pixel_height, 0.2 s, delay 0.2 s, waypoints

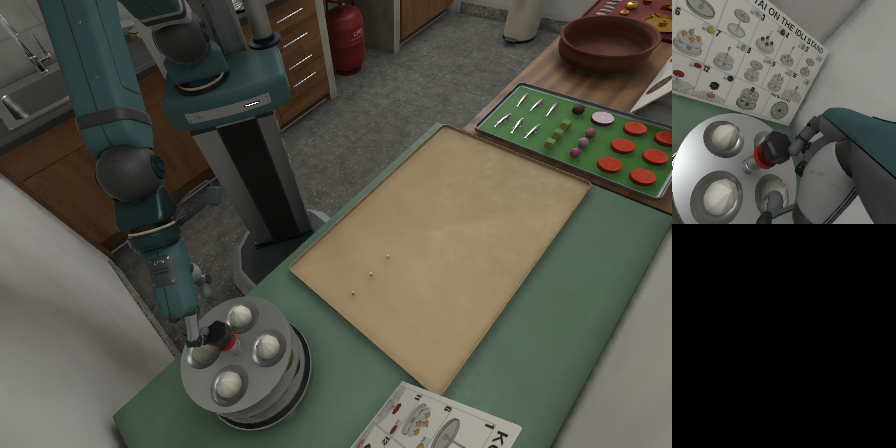R -270 480 209, 0 100 -1, 18 -1 -98, 29, tips 16 17 107, 16 79 106, 6 43 74. Camera 705, -11 79 60, 99 14 0

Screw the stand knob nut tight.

R217306221501498500501t500500500i500498501m500500500
